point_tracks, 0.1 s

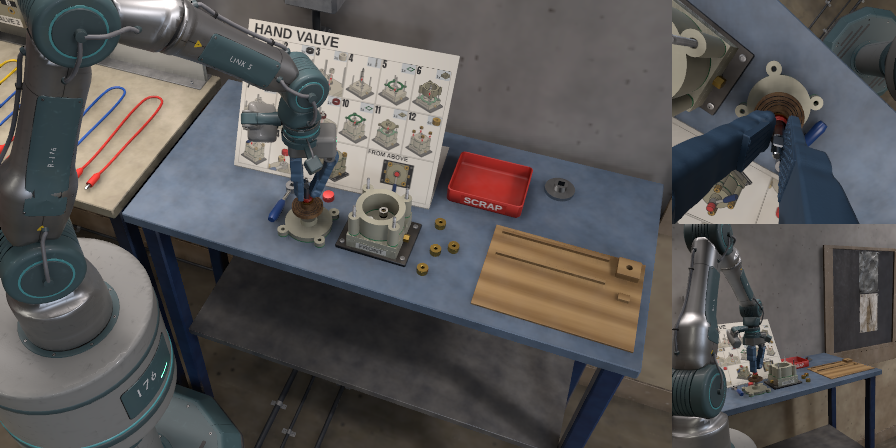R -60 -61 1340, -1 66 75, -100 0 -1, 10. Base. Camera 1055, -1 -67 -75
0: (301.0, 141.5, 1.251)
1: (311.0, 189.8, 1.340)
2: (294.8, 189.9, 1.340)
base: (0.000, 0.000, 0.000)

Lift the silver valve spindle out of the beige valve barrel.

0: (301.0, 142.2, 1.252)
1: (308.5, 190.5, 1.342)
2: (297.7, 190.5, 1.341)
